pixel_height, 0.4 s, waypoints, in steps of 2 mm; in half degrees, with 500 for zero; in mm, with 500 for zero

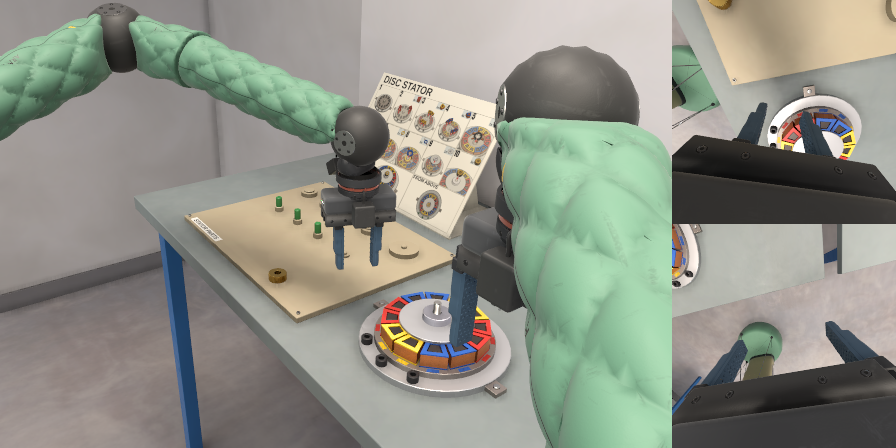R 150 313 382, 0 100 0, 57 0 -82, 110. L 41 477 850, 1 100 0, 98 -1 20, 47. Camera 1437, 1 44 90, 100 -2 0

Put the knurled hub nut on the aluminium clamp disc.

R516368562500500500500 L296244473500489502500
